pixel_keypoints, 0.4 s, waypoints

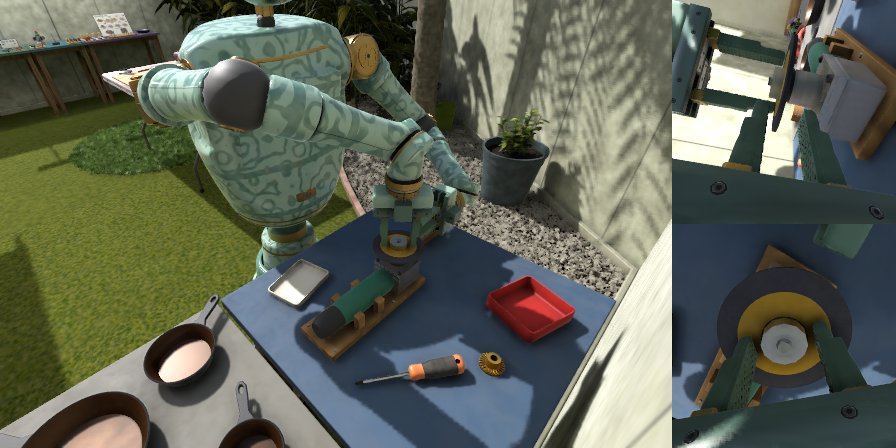R 131 33 726, 4 81 59, 100 2 -10, 48. L 189 9 786, -67 46 -58, 4 81 58, 26. Base. Camera 585, -5 -81 -58

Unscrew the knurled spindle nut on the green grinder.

R565448500556522497566523503 L608471500 B500500500
